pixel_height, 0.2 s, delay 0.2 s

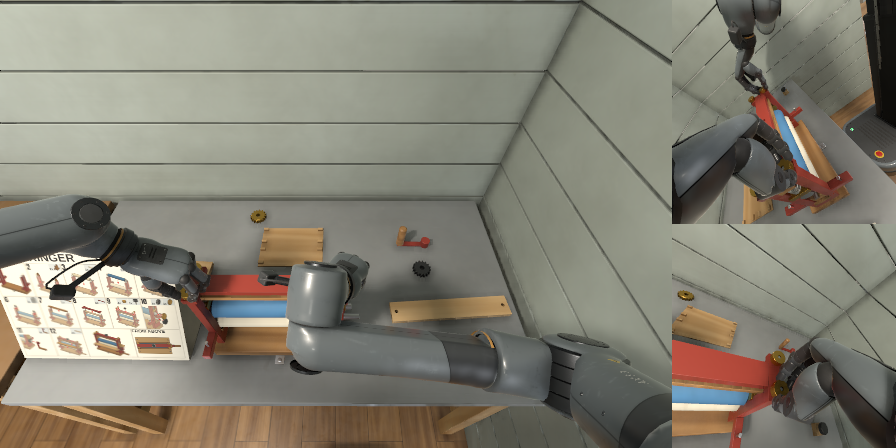R 8 566 297, 0 100 0, 45 0 89, 15, tips 15 30 123, 25 64 125, 6 59 125, -14 43 56. L -293 566 293, -1 100 1, -100 -1 -4, 14, tips 18 -31 123, 25 -59 124, 6 -64 124, -13 -42 58. Base. Head 0 50. Camera 851, 0 77 64, 100 0 0

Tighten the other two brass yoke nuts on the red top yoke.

R338290285500499500485t505525491i499486496m500489495r500500500 L184291286499587500486t501477491i499511496m500509496r500500500 B500500500
